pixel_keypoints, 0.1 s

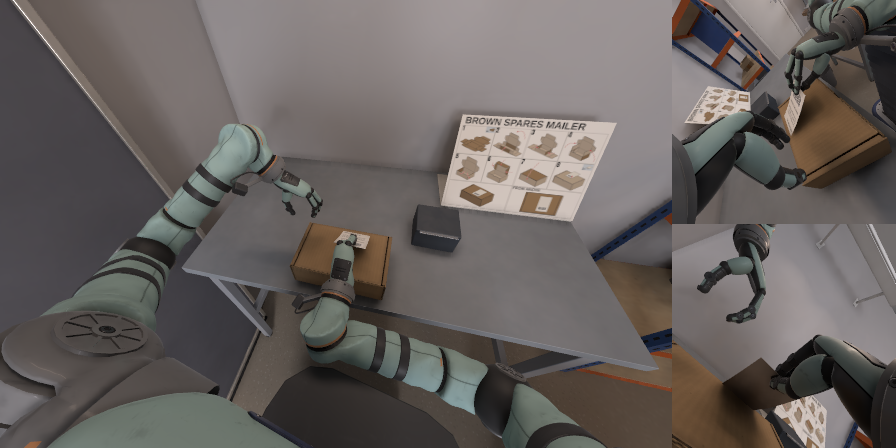R 31 48 524, 28 -26 93, 13 -94 -30, 0, tips 13 34 104, 18 42 105, 3 43 105. L -84 -30 566, 4 66 75, -100 -4 8, 40, tips 13 -13 104, 18 -66 105, 4 -66 105. Base. Head 22 43. Camera 568, -4 -66 -75

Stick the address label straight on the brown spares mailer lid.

R497571510511543508512531508t502511495i499491496m500494496 L458422500454480500480482499t500500500i500500500m500500500 B500500500
